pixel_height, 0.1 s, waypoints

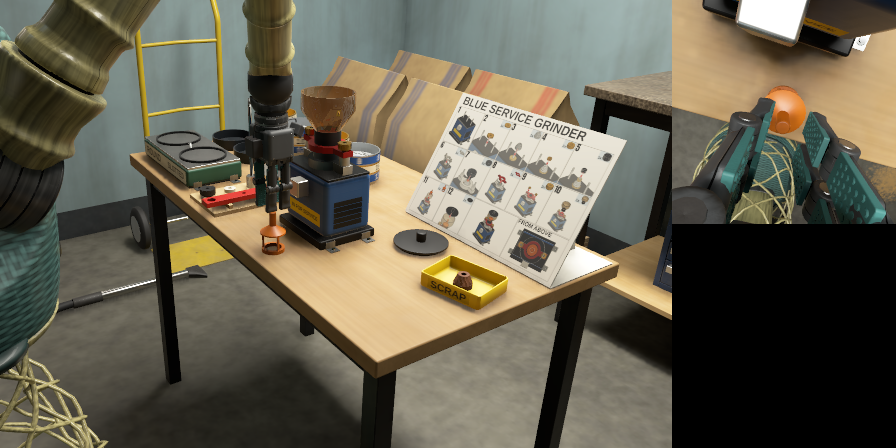R -113 497 1207, 0 100 -1, 57 -1 -82, 28. Base. Camera 611, 1 41 91, 100 -2 0

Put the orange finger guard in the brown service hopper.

R272206097500501500500 B500500500
